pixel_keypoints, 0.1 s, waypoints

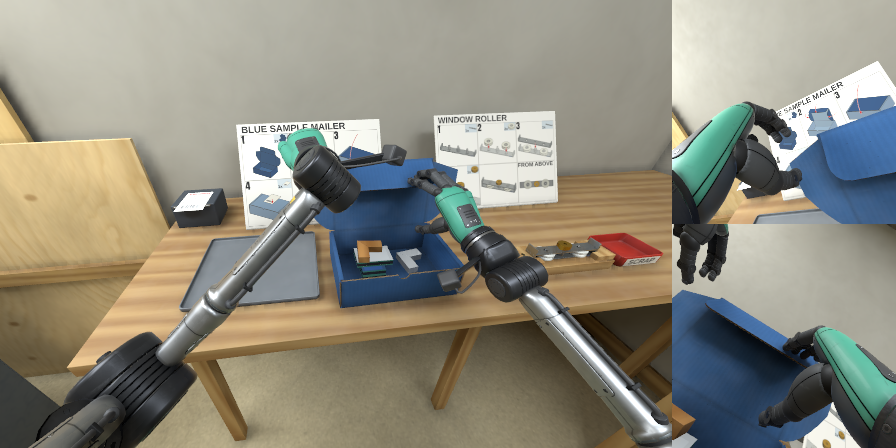R 172 -40 547, -35 -13 93, -17 -97 -20, 91, tips 15 -6 124, 20 98 126, 4 102 124, -12 101 121, -28 100 105. L -44 -110 514, -8 22 97, 31 93 -18, 45, tips 15 -17 125, 24 -77 126, 6 -77 125, -10 -40 67, -21 -39 60. Base. Head 5 24. Camera 423, -1 -84 -54

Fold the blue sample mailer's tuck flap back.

R642440412595485424588415447t500516500i501499500m500497501r500483500l500488505 L477367500482440500472392502t500500500i500500500m500500500r500500500l500500500 B500500500 E499500
